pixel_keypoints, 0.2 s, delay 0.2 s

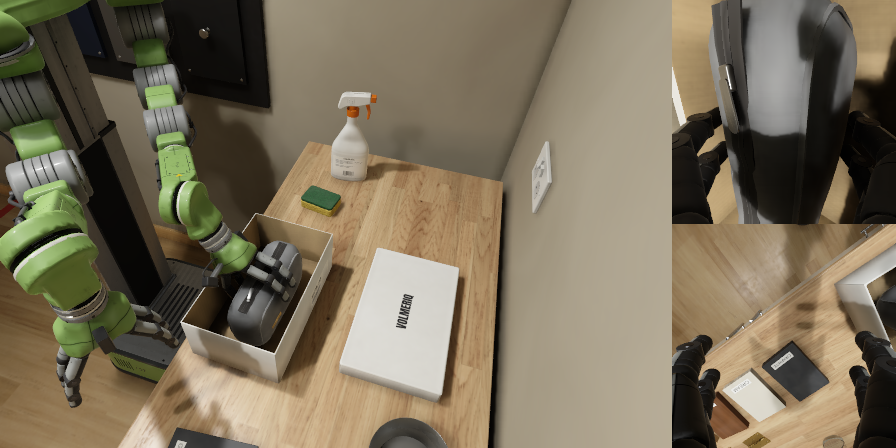R -325 207 657, -3 70 71, 78 -43 46, 126, tips 18 -74 147, 18 74 147, -18 74 147, -18 -74 147. L -146 142 901, 50 72 48, -81 19 56, 111, tips 18 67 147, 18 -60 148, -18 -60 147, -18 64 147. Camera 818, 3 -70 -71

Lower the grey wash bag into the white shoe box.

R258637500 L394541500406606505456595495t500508499i500487498m500488499r500509500
